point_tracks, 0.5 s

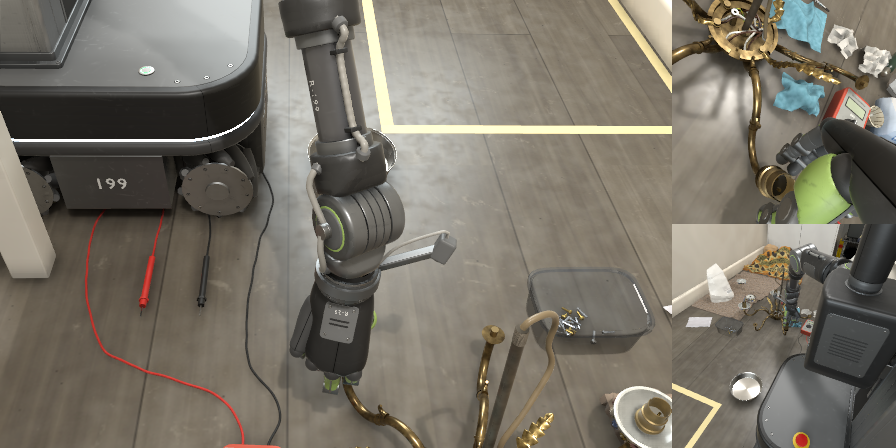R 13 146 776, 0 25 97, -22 95 -24, 43, tips 16 20 113, 26 80 114, 7 80 114, -12 46 64, -26 44 58. Camera 756, 4 -70 -71
0: (348.4, 341.1, 0.660)
1: (352.4, 322.6, 0.784)
2: (340.7, 376.7, 0.768)
3: (0.016, 0.020, 0.113)
4: (0.026, 0.080, 0.114)
5: (0.007, 0.080, 0.114)
6: (-0.012, 0.046, 0.064)
7: (-0.026, 0.044, 0.058)

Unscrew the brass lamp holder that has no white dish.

0: (294.8, 306.4, 0.687)
1: (369.2, 336.2, 0.771)
2: (321.3, 358.8, 0.784)
6: (-0.012, 0.047, 0.063)
